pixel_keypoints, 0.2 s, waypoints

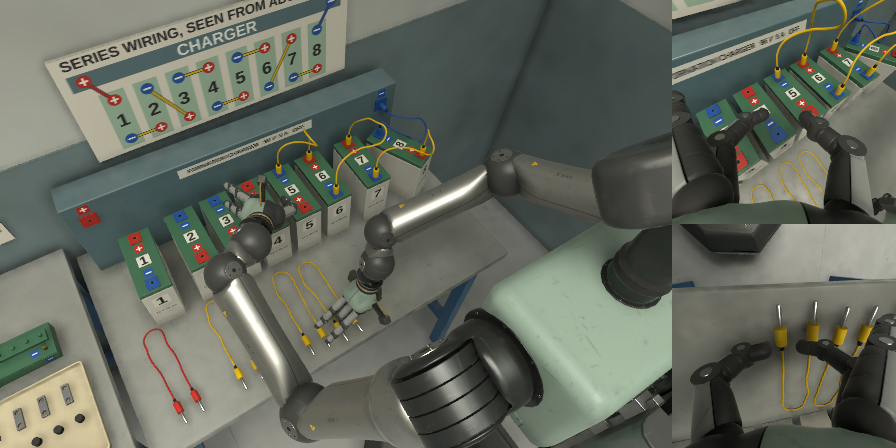R 47 233 1234, -18 64 75, -79 35 -49, 24, tips 0 -22 129, 23 100 131, 0 20 131, -23 100 132. L -147 -57 1116, 4 -40 92, 99 13 1, 34, tips 0 27 145, 23 -103 129, 0 -25 147, -23 -100 131. Base. Camera 1918, 2 -57 -82

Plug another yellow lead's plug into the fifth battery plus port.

R527601507522634504511643508t500500500i500503497m500500500r500504496 L426492500445464500425459500t500500500i500500499m500500500r500498498 B500500500
